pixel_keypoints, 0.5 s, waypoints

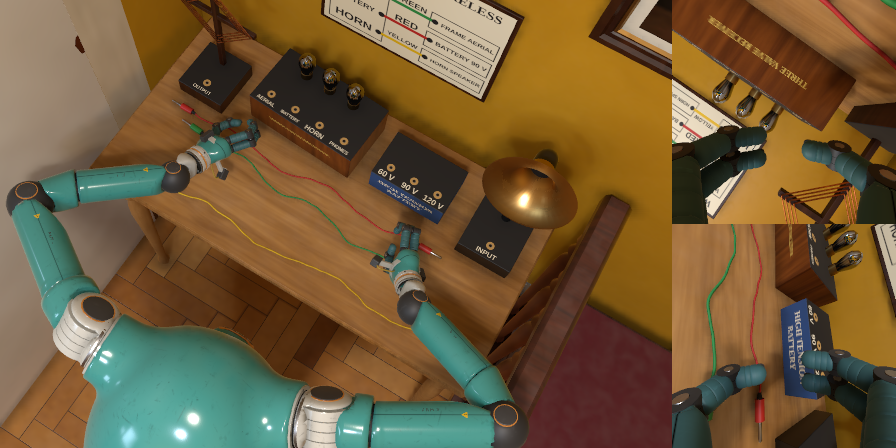R 138 31 1748, -9 -60 79, 38 -76 -53, 30, tips 0 -24 129, 12 23 131, -12 23 131. L -209 -239 1801, 63 -58 51, -74 -27 61, 30, tips 0 24 129, 12 -23 130, -12 -23 130. Base. Camera 1743, 6 -35 -93

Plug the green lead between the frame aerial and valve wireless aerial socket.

R565554499555545506565517515t500499500i500501500m500501500 L371370495383350514397339522t500500500i500500500m500500500 B500500500
